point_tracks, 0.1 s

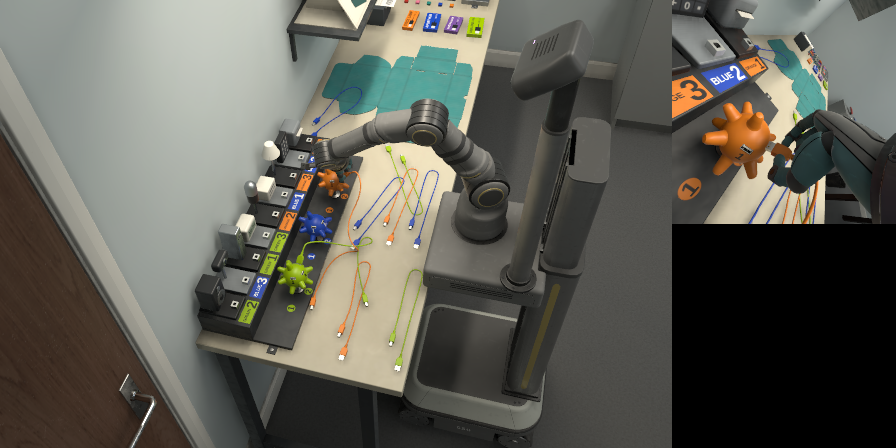R 29 -137 1925, 17 65 74, 33 -74 58, 5, tips 14 26 90, 15 50 91, 5 37 54. Base. Camera 1491, -7 -64 -77
0: (338.2, 144.6, 1.837)
1: (343.7, 178.6, 1.918)
2: (346.5, 172.4, 1.932)
3: (0.014, 0.026, 0.090)
4: (0.015, 0.050, 0.091)
5: (0.005, 0.037, 0.054)
base: (0.000, 0.000, 0.000)

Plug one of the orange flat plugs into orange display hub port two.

0: (336.4, 145.7, 1.841)
1: (342.1, 178.8, 1.924)
2: (344.8, 174.0, 1.935)
3: (0.018, 0.051, 0.074)
4: (0.021, 0.028, 0.073)
5: (0.005, 0.038, 0.054)
